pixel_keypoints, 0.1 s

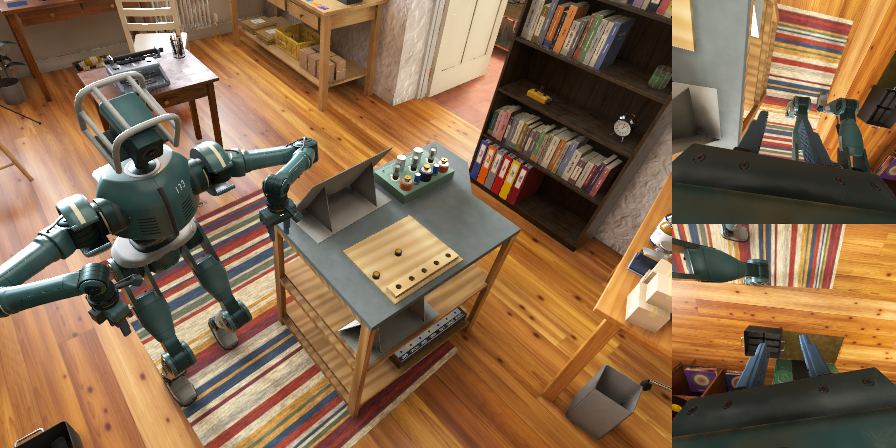R -584 276 1195, -6 70 71, 83 43 -35, 44. L -188 32 1468, -5 70 71, -80 40 -45, 44. Base. Camera 1282, 5 -71 -70

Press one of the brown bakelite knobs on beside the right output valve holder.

R271612500277642500292660500 L441474500435519500451507500 B561478566
